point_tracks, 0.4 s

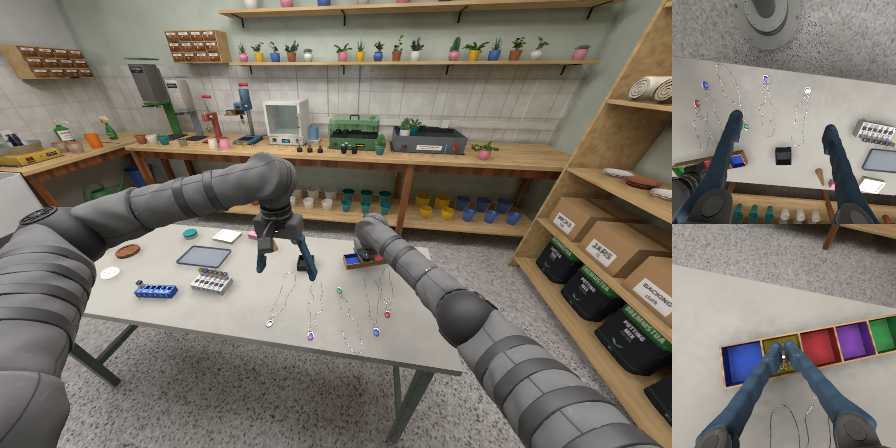R 121 127 884, 6 45 89, 98 -22 4, 3. L -125 117 569, 0 83 56, -98 -11 16, 124. Camera 625, 0 -83 -56
0: (367.8, 244.1, 0.777)
1: (362.8, 255.8, 0.883)
2: (368.4, 254.5, 0.884)
10: (279.2, 230.9, 0.502)
11: (259.5, 265.2, 0.580)
12: (313.2, 273.2, 0.557)

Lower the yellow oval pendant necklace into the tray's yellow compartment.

0: (367.6, 244.7, 0.777)
1: (360.9, 256.7, 0.884)
2: (370.2, 254.5, 0.885)
